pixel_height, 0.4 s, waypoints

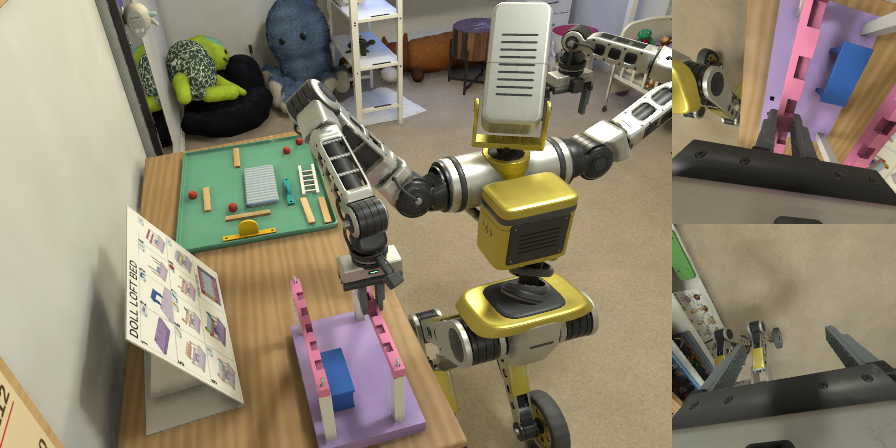R 590 693 1388, 0 100 0, 97 0 24, 110. L 12 739 724, 0 100 0, -97 0 -24, 19. Base. Camera 913, -5 60 80, 100 8 0

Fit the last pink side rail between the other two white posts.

R562112220 L371304173500500501520 B500500500
